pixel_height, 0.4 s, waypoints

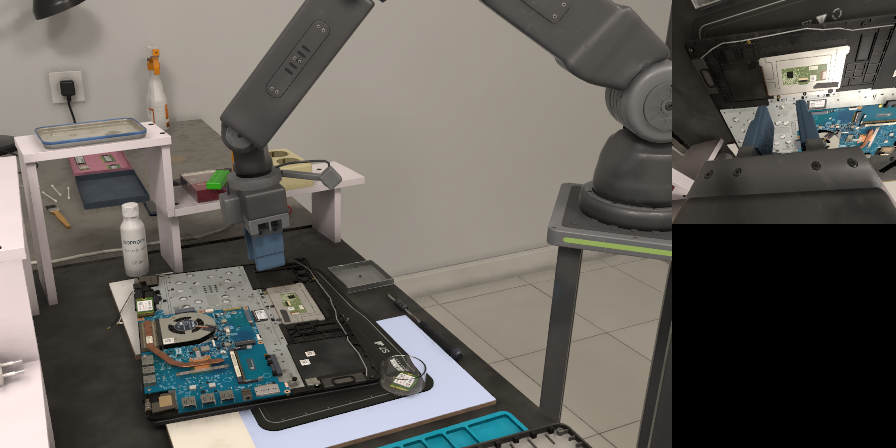R -97 393 894, 9 100 2, 36 -2 -93, 30. Camera 477, 0 36 93, 100 0 0

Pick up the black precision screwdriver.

R307256078497555496500
